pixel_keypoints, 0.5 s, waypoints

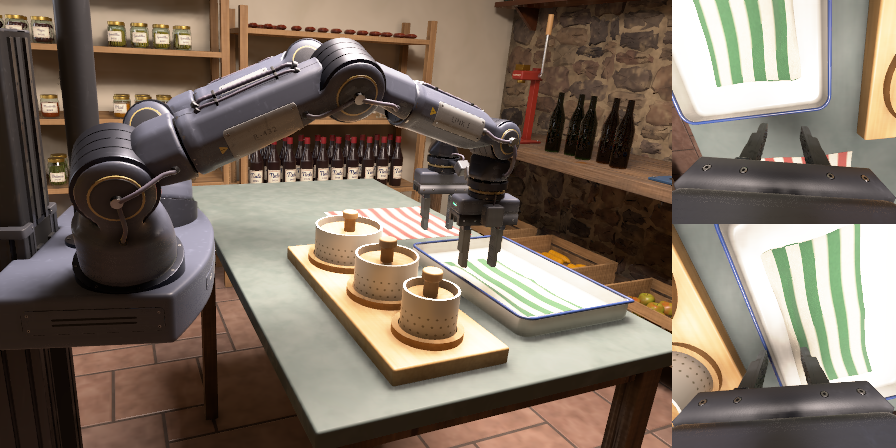R 261 66 973, -4 95 30, 99 -1 17, 46. L 224 -1 1173, -4 95 31, -98 2 -18, 46. Base. Camera 417, 5 -95 -31

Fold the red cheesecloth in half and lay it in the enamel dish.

R646462506621555506654554506 L605422505585500504613500504 B500500500
